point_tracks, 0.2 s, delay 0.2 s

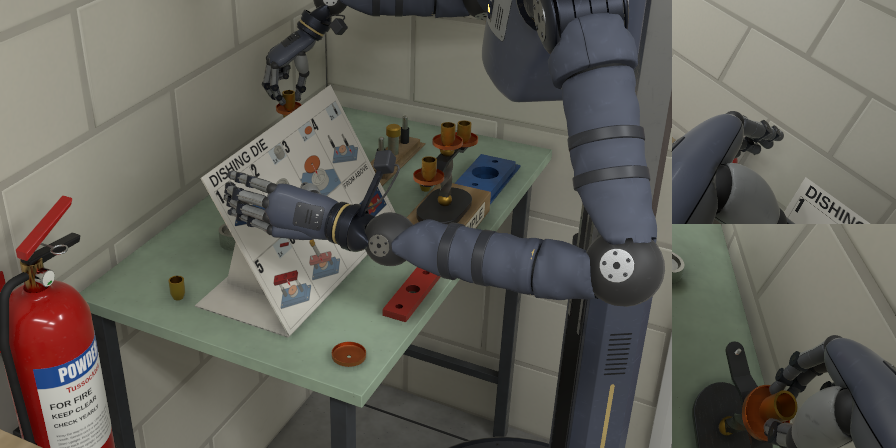R -100 -268 2037, 2 86 51, -94 18 -27, 20, tips 14 28 125, 24 63 125, 6 63 125, -10 40 65, -21 39 58. L -97 -59 1436, -42 -29 86, 89 8 45, 96, tips 15 12 123, 21 -106 124, 4 -106 125, -13 -107 122, -28 -104 102. Base. Camera 989, -2 -86 -51
0: (284.8, 40.8, 1.976)
1: (296.6, 93.9, 2.043)
2: (278.3, 96.8, 2.032)
3: (0.014, 0.028, 0.125)
4: (0.024, 0.063, 0.125)
5: (0.006, 0.063, 0.125)
6: (-0.010, 0.040, 0.065)
7: (-0.021, 0.039, 0.058)
10: (300.7, 205.7, 1.332)
11: (304.8, 186.9, 1.462)
12: (232.8, 179.2, 1.409)
13: (0.015, 0.012, 0.123)
14: (0.021, -0.106, 0.124)
15: (0.004, -0.106, 0.125)
16: (-0.013, -0.107, 0.122)
17: (-0.028, -0.104, 0.102)
base: (0.000, 0.000, 0.000)

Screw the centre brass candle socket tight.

0: (284.5, 40.4, 1.974)
1: (292.0, 96.1, 2.031)
2: (281.9, 94.0, 2.041)
3: (0.017, 0.041, 0.122)
4: (0.023, 0.058, 0.124)
5: (0.006, 0.059, 0.123)
6: (-0.010, 0.040, 0.061)
7: (-0.020, 0.039, 0.055)
10: (300.8, 206.0, 1.332)
11: (304.9, 187.1, 1.462)
12: (232.8, 179.4, 1.409)
